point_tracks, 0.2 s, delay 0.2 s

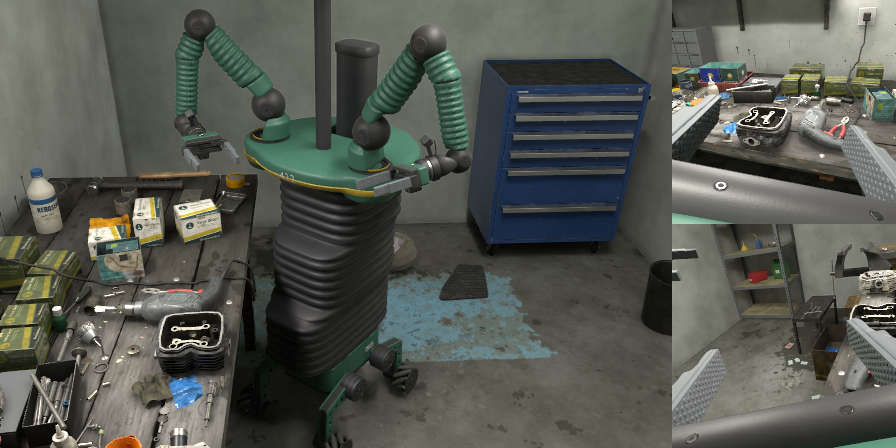R -349 -180 1905, 50 54 -67, -86 22 -46, 110. L 85 -93 1653, -92 30 -27, -33 -20 92, 110. Base. Camera 1048, 0 -87 -49
0: (201.2, 142.7, 1.985)
1: (236.6, 157.7, 1.934)
2: (194.7, 165.6, 1.875)
10: (410.2, 173.6, 1.686)
11: (359.1, 182.9, 1.713)
12: (378.6, 190.5, 1.594)
base: (0.000, 0.000, 0.000)

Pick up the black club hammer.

0: (199.4, 141.0, 1.999)
1: (232.6, 156.9, 1.942)
2: (189.9, 164.9, 1.891)
10: (410.4, 173.7, 1.686)
11: (359.2, 183.1, 1.713)
12: (378.8, 190.6, 1.593)
